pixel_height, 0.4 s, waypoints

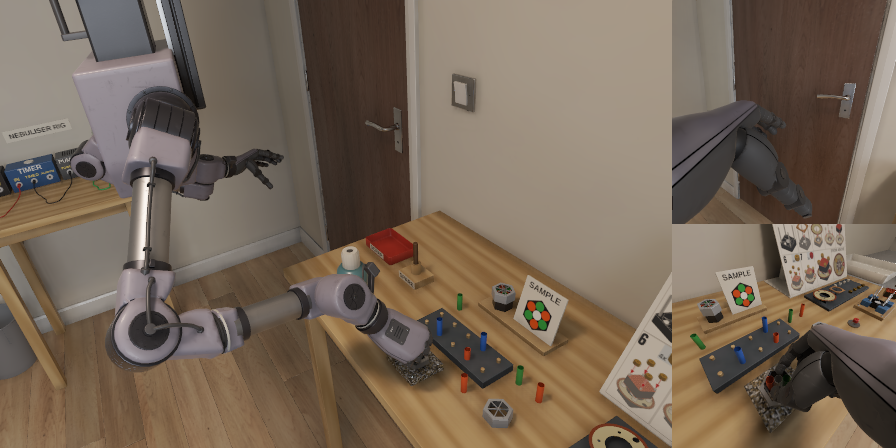R 81 691 700, 13 87 48, 86 14 -48, 8, tips 15 30 124, 22 62 126, 5 43 74, -11 40 66, -27 38 59. L -258 594 1394, 76 65 9, -22 38 -90, 96, tips 15 12 123, 26 -105 124, 5 -106 125, -16 -106 122, -40 -102 103. Base. Camera 753, -5 50 87, 99 10 0

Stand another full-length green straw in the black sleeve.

R422337084503512498503t500497500i500503500m500500500r500500500l500500500 L273171159 B500500500
